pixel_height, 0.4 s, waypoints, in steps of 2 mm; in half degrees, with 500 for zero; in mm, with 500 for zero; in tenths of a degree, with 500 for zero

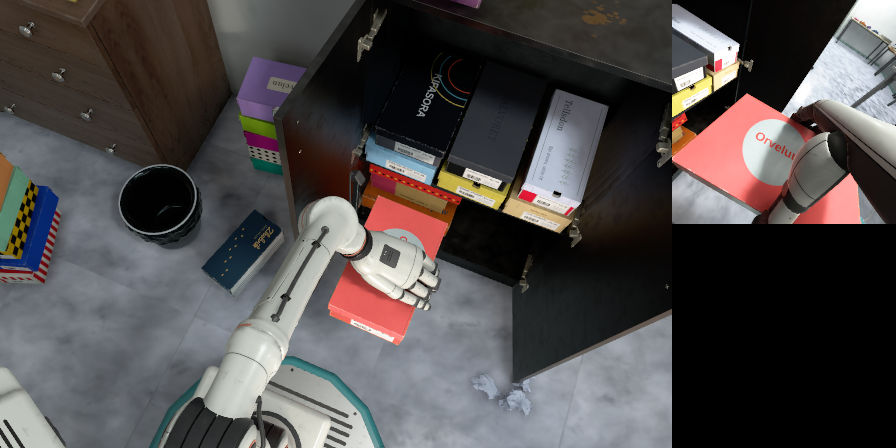R 121 1160 390, -1 99 16, 94 6 -34, 136, tips 22 -27 168, 30 158 171, 6 152 177, -18 151 172, -39 159 137. Base. Camera 1871, 0 92 38, 100 0 0

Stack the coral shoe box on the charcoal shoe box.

R390264356500500500500t494513503i499485505m501487501r501489503 B594437483
